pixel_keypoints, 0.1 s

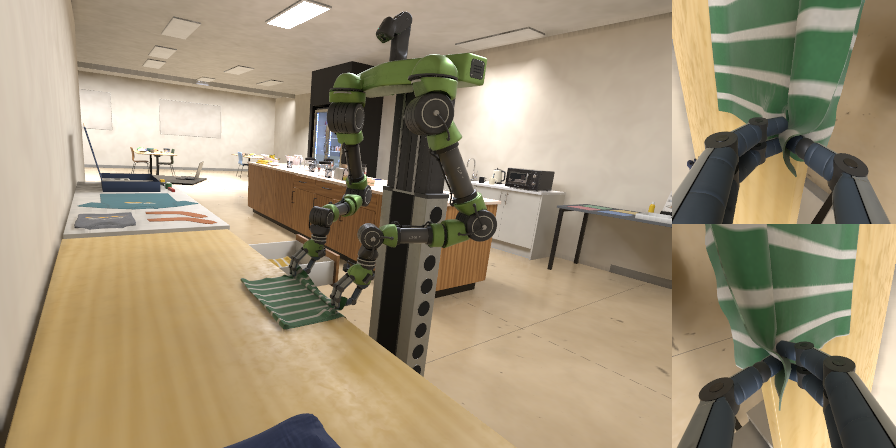R -158 183 1398, -64 74 -22, -56 -64 -53, 0, tips 0 -6 143, 12 1 145, -12 1 145. L 5 249 1147, -63 74 -23, 56 64 53, 0, tips 0 4 142, 12 -5 144, -12 -5 145. Base. Camera 1309, 7 -98 -21

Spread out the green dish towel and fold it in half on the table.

R478535500t500522486i500482489m500481489 L524573500t500482489i500515492m500516492 B500500500
